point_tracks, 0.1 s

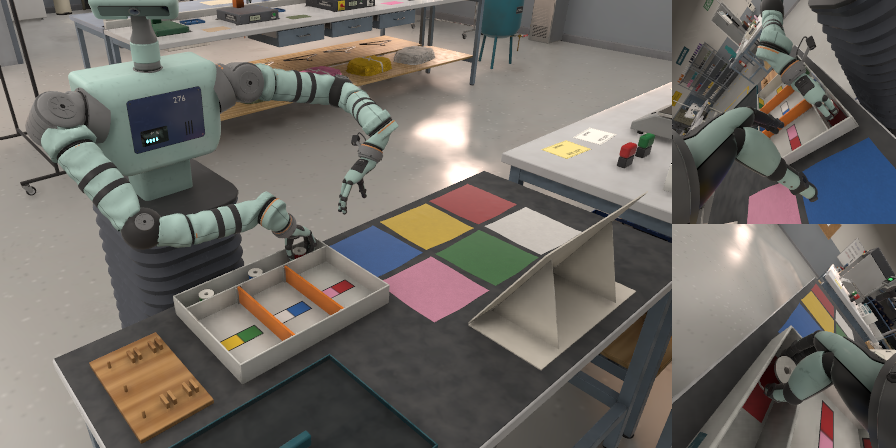R -96 85 1504, 0 87 50, 76 -32 56, 28, tips 13 18 104, 18 59 105, 4 59 105. L 45 -58 1466, 0 87 49, 60 -40 70, 81, tips 13 10 103, 18 -89 104, 3 -89 105. Base. Camera 856, 0 -87 -50
0: (297.1, 215.3, 1.445)
1: (291.5, 258.2, 1.491)
2: (306.1, 251.7, 1.518)
3: (0.013, 0.018, 0.104)
4: (0.018, 0.059, 0.105)
5: (0.004, 0.059, 0.105)
10: (353.0, 157.6, 1.407)
11: (363.4, 193.7, 1.501)
12: (340.8, 208.1, 1.431)
13: (0.013, 0.010, 0.103)
14: (0.018, -0.089, 0.104)
15: (0.003, -0.089, 0.105)
base: (0.000, 0.000, 0.000)

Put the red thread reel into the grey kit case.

0: (297.3, 216.8, 1.447)
1: (293.9, 258.5, 1.497)
2: (304.1, 254.0, 1.516)
3: (0.015, 0.037, 0.099)
4: (0.017, 0.046, 0.102)
5: (0.003, 0.053, 0.103)
10: (352.8, 157.7, 1.407)
11: (363.3, 193.7, 1.502)
12: (340.7, 208.1, 1.432)
